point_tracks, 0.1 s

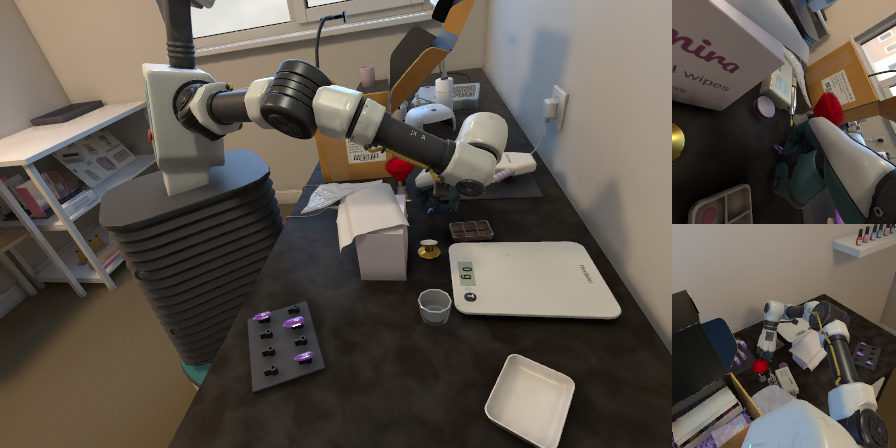R 226 -33 782, 35 65 67, -69 -31 65, 6, tips 18 32 107, 18 62 108, 7 43 74, -10 40 66, -21 39 59. Base. Camera 1195, -16 -82 -55
0: (428.6, 166.4, 0.701)
1: (443.1, 209.5, 0.773)
2: (432.5, 206.2, 0.791)
3: (0.018, 0.032, 0.107)
4: (0.018, 0.062, 0.108)
5: (0.007, 0.043, 0.074)
6: (-0.010, 0.040, 0.066)
7: (-0.021, 0.039, 0.059)
base: (0.000, 0.000, 0.000)

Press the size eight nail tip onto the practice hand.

0: (428.5, 167.4, 0.701)
1: (443.0, 210.5, 0.773)
2: (432.5, 207.1, 0.790)
3: (0.017, 0.031, 0.108)
